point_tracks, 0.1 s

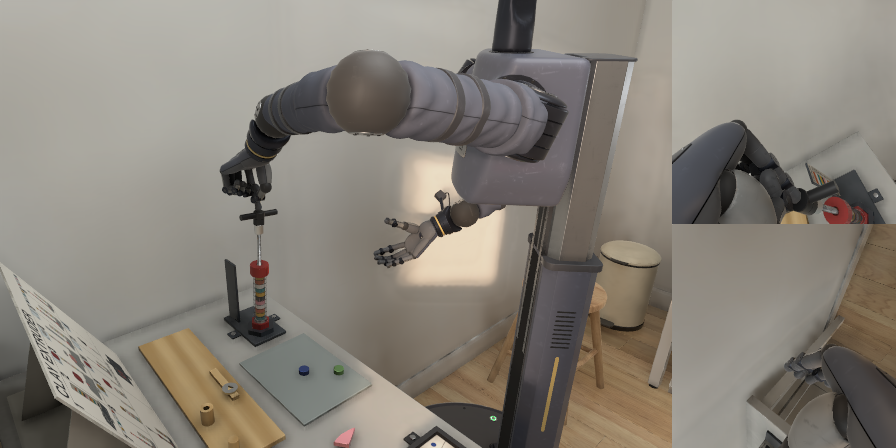R 126 38 1337, -97 -2 -25, -18 78 60, 96, tips 15 -12 123, 21 106 124, 4 106 125, -13 107 122, -28 104 102. L -164 -35 996, -1 92 39, 71 29 -65, 0, tips 21 -43 81, 20 -35 119, 6 -43 74, -10 -40 67, -23 -38 60. Base. Camera 638, 0 -93 -38
0: (424.2, 238.3, 1.368)
1: (387.7, 220.5, 1.302)
2: (377.4, 253.7, 1.372)
3: (0.015, -0.012, 0.123)
4: (0.021, 0.106, 0.124)
5: (0.004, 0.106, 0.125)
6: (-0.013, 0.107, 0.122)
7: (-0.028, 0.104, 0.102)
10: (248.7, 145.6, 0.949)
11: (255.0, 206.5, 0.989)
12: (248.9, 203.8, 1.002)
13: (0.021, -0.043, 0.081)
14: (0.020, -0.035, 0.119)
15: (0.006, -0.043, 0.074)
16: (-0.010, -0.040, 0.067)
17: (-0.023, -0.038, 0.060)
base: (0.000, 0.000, 0.000)

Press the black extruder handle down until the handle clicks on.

0: (423.5, 238.3, 1.367)
1: (386.9, 220.6, 1.302)
2: (376.8, 253.9, 1.372)
10: (248.1, 152.5, 0.952)
11: (255.0, 213.2, 0.991)
12: (248.9, 210.6, 1.004)
13: (0.021, -0.044, 0.080)
14: (0.017, -0.049, 0.125)
15: (0.006, -0.044, 0.074)
16: (-0.010, -0.040, 0.066)
17: (-0.023, -0.038, 0.059)
